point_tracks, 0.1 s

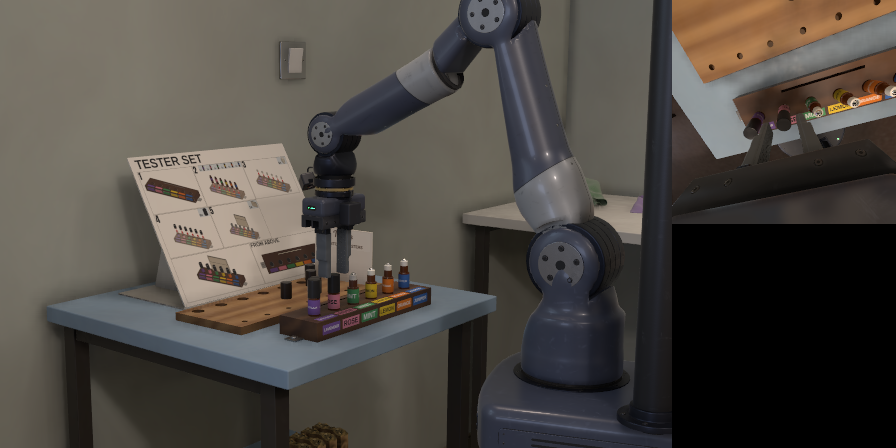R -4 73 1612, -1 99 16, 64 -12 76, 36. Base. Camera 1240, 0 -99 -16
0: (333.2, 195.2, 1.592)
1: (321.8, 269.5, 1.591)
2: (343.5, 264.3, 1.633)
base: (0.000, 0.000, 0.000)

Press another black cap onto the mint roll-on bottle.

0: (326.3, 171.0, 1.605)
1: (314.9, 244.8, 1.603)
2: (336.6, 240.2, 1.646)
base: (0.000, 0.000, -0.001)
